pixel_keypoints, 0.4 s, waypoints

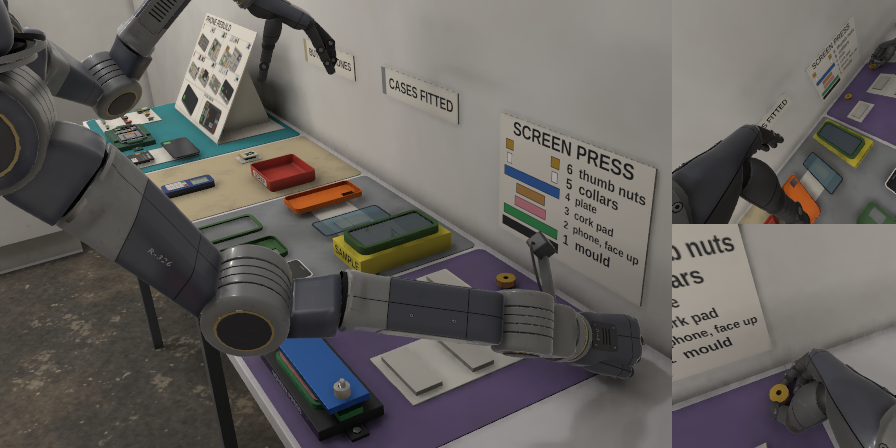R 352 159 964, 17 32 93, 98 -1 -17, 12, tips 16 28 124, 15 66 125, 6 44 70, -10 40 62, -21 39 56. L -68 -261 1221, 9 90 43, -99 14 -8, 96, tips 15 12 123, 21 -106 124, 4 -106 125, -13 -107 122, -28 -104 102. Base. Camera 610, -9 -89 -44

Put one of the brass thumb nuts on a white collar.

R774644496750669496765670498t500515496i502484495m500500496r500500497l500500498 L451163500426277500493264500
